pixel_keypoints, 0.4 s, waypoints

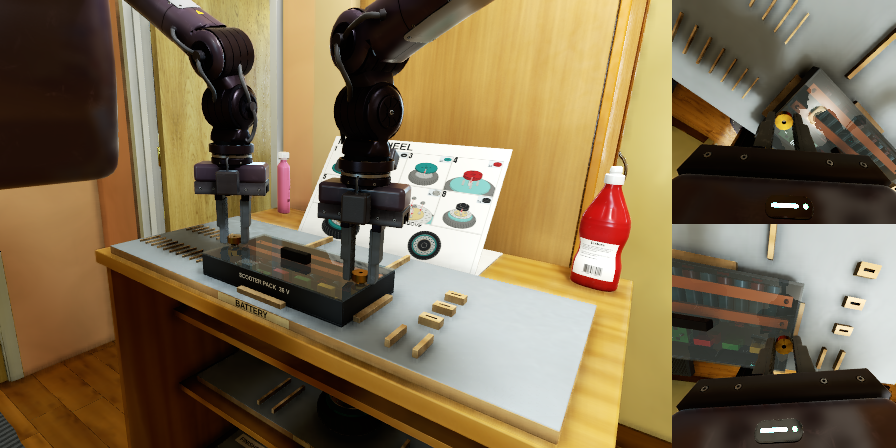R 33 64 565, -3 96 26, 93 12 -34, 23. L -170 19 704, -3 96 26, 100 3 2, 23. Base. Camera 280, 3 -96 -26

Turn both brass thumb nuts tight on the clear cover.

R528437500504564504545573495 L396408501415516502381515501 B500500500
